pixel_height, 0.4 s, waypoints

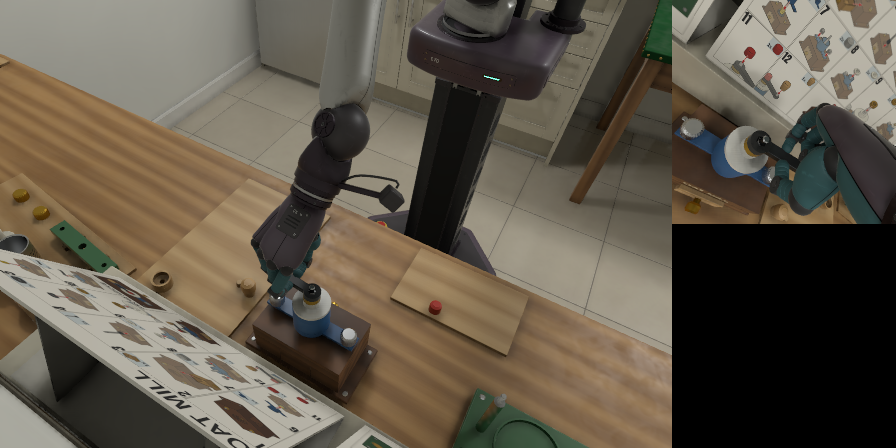R -51 571 396, -9 100 2, -54 -3 -84, 3, tips 18 34 106, 18 58 108, 6 45 63, -10 43 56, -22 42 51. Base. Camera 730, 2 74 67, 100 -3 0

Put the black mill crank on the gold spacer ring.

R289285154494498488497t501501499i500498499m500500500r500499500l500500500 B500500500
